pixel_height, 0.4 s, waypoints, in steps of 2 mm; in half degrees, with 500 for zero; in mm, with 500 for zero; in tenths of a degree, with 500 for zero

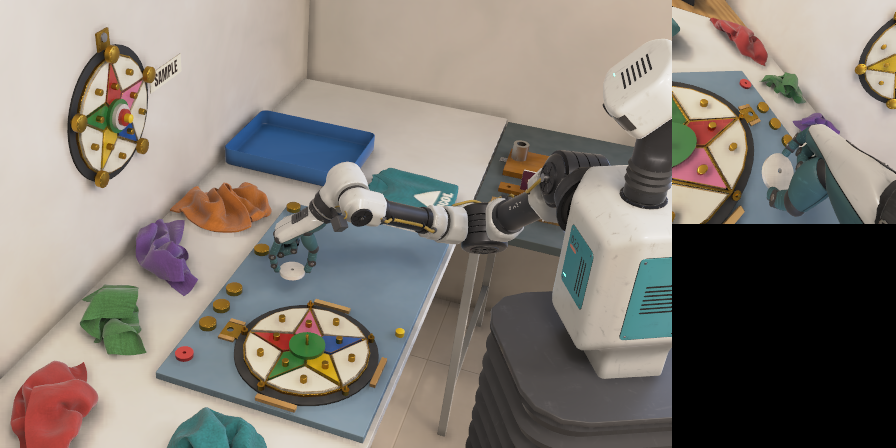R -36 1026 1371, 0 100 1, -100 0 -4, 31, tips 15 15 124, 15 78 125, 6 45 63, -10 43 56, -22 42 51. Base. Camera 1938, 3 55 83, 100 -5 0

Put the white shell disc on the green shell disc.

R301308451499488499485t500508499i500491499m500499501r500500500l500500500 B500500500
